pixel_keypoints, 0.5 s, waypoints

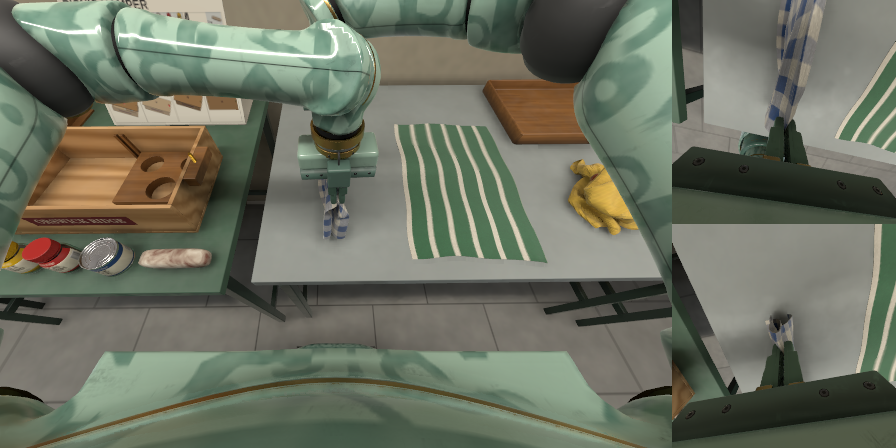R -7 -200 499, 0 49 87, 100 -4 2, 3. L 3 -52 415, 1 50 86, 100 -5 2, 4. Base. Head 0 60. Camera 1272, 0 -50 -87

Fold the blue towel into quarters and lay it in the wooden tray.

R510248443502342459509345455 L490341440494433455484430459 B500500500
